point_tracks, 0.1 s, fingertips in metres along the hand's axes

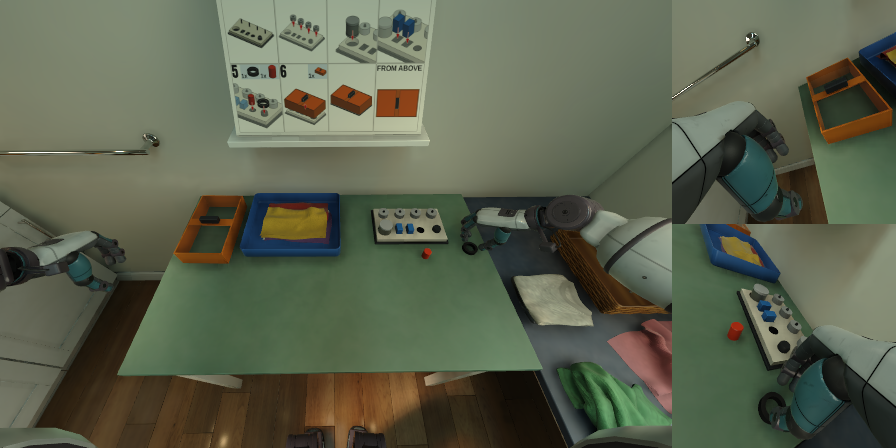R 446 54 770, -3 60 80, -71 -58 41, 33, tips 22 32 153, 30 85 154, 6 85 155. L -549 115 585, 1 62 78, 26 75 -60, 56, tips 22 -19 154, 30 -96 155, 6 -96 155. Base. Head 0 52. Camera 693, 0 -61 -79
0: (495.4, 216.6, 0.674)
1: (482.3, 244.8, 0.759)
2: (466.6, 234.9, 0.781)
3 thumb: (0.022, 0.032, 0.153)
4 index: (0.030, 0.085, 0.154)
5 middle: (0.006, 0.085, 0.155)
10: (66.0, 242.8, 0.491)
11: (104.4, 284.6, 0.562)
12: (114.1, 257.1, 0.608)
13 thumb: (0.022, -0.019, 0.154)
14 index: (0.030, -0.096, 0.155)
15 middle: (0.006, -0.096, 0.155)
base: (0.000, 0.000, 0.000)
head: (-0.002, 0.909)

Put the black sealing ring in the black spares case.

0: (495.2, 216.6, 0.674)
1: (482.5, 245.0, 0.759)
2: (466.3, 234.7, 0.781)
3 thumb: (0.022, 0.030, 0.153)
4 index: (0.030, 0.087, 0.154)
5 middle: (0.006, 0.087, 0.154)
10: (66.1, 242.8, 0.491)
11: (104.5, 284.6, 0.562)
12: (114.1, 257.1, 0.608)
15 middle: (0.006, -0.095, 0.154)
